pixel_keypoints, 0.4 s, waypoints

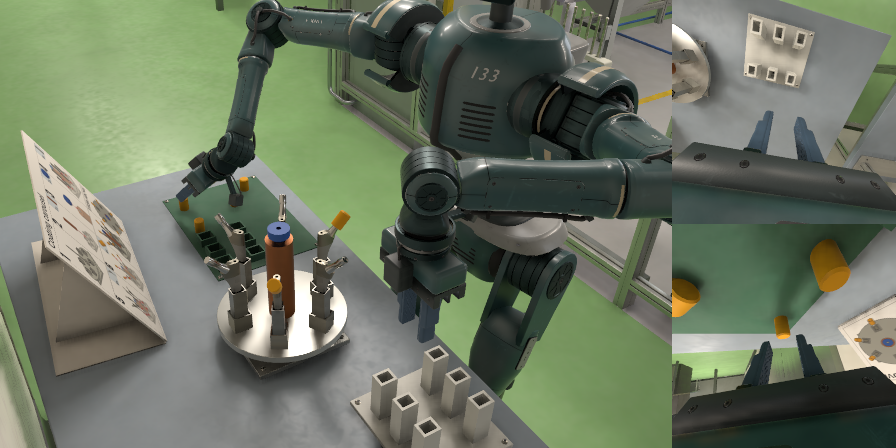R -335 -74 1566, -62 38 69, -49 50 -71, 34. L 102 125 876, 0 82 57, 51 49 -71, 31. Base. Camera 895, 1 -82 -57

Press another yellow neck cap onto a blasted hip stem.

R379418502360444502345461502 L586532500 B500500500
